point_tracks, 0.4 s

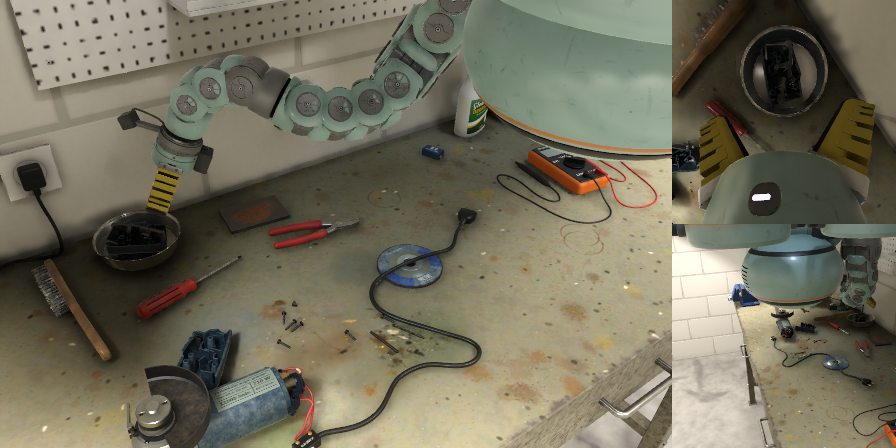R -295 -54 987, -43 75 50, -8 -58 81, 87. Camera 667, 0 -81 -59
0: (181.5, 132.2, 0.927)
1: (155.2, 209.1, 0.944)
2: (165.5, 174.9, 1.030)

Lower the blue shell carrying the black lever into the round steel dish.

0: (184.5, 129.3, 0.923)
1: (158.7, 206.7, 0.941)
2: (168.3, 172.1, 1.027)
